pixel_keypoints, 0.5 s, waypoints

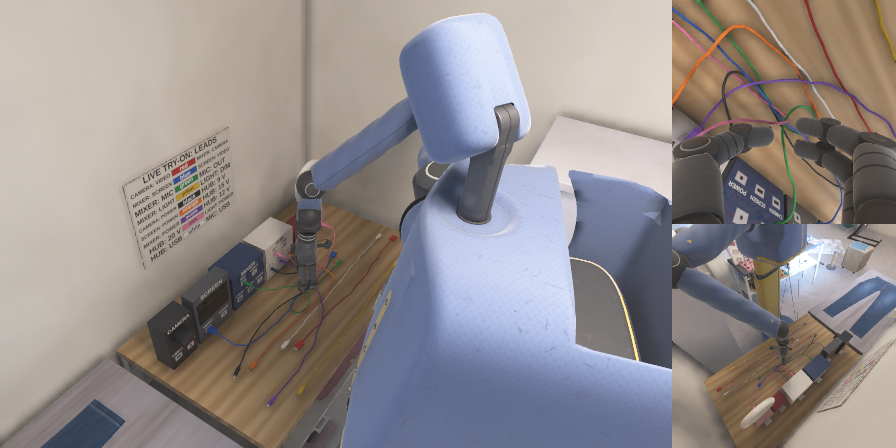R -111 187 1631, -11 81 57, 26 58 -77, 24, tips 0 -23 159, 15 22 160, -15 23 160. Base. Camera 1234, 4 -79 -61

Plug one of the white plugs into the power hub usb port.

R452594418447632418455640427t500500500i500500500m500500500
